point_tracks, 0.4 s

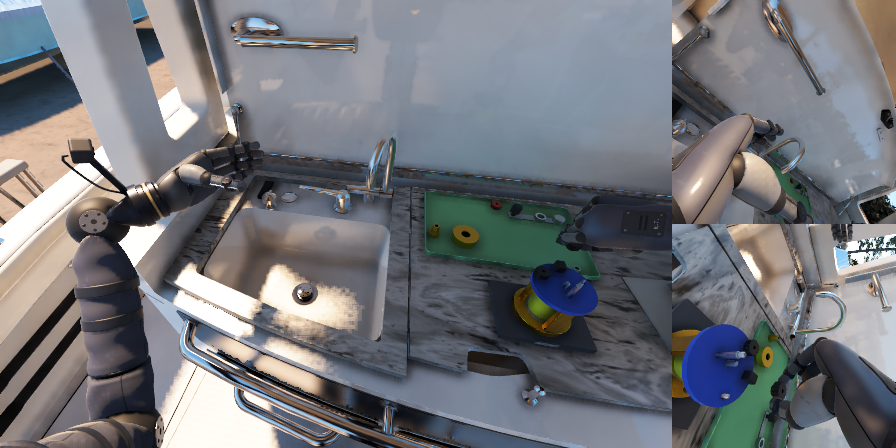R 403 33 505, 19 21 96, -94 -25 24, 7, tips 15 32 124, 15 63 125, 7 45 63, -10 42 56, -22 41 51. L -145 -95 490, 100 -6 -4, 1 66 -75, 96, tips 15 12 123, 21 -106 124, 4 -106 125, -13 -107 122, -28 -104 102. Base. Camera 541, 0 -70 -72
0: (628.4, 228.9, 0.390)
1: (584.6, 244.7, 0.502)
2: (566.2, 240.4, 0.508)
3: (0.015, 0.032, 0.124)
4: (0.015, 0.063, 0.125)
5: (0.007, 0.045, 0.063)
6: (-0.010, 0.042, 0.056)
7: (-0.022, 0.041, 0.051)
10: (174.0, 169.8, 0.495)
11: (237.7, 185.0, 0.446)
12: (252.9, 147.8, 0.533)
13: (0.015, 0.012, 0.123)
14: (0.021, -0.106, 0.124)
15: (0.004, -0.106, 0.125)
16: (-0.013, -0.107, 0.122)
17: (-0.028, -0.104, 0.102)
base: (0.000, 0.000, 0.000)

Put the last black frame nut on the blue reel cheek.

0: (656.8, 262.2, 0.372)
1: (602.5, 271.1, 0.484)
2: (588.3, 267.5, 0.489)
3: (0.015, 0.041, 0.122)
4: (0.016, 0.054, 0.123)
7: (-0.021, 0.041, 0.051)
10: (174.0, 169.9, 0.495)
11: (237.8, 185.0, 0.447)
12: (252.8, 147.9, 0.534)
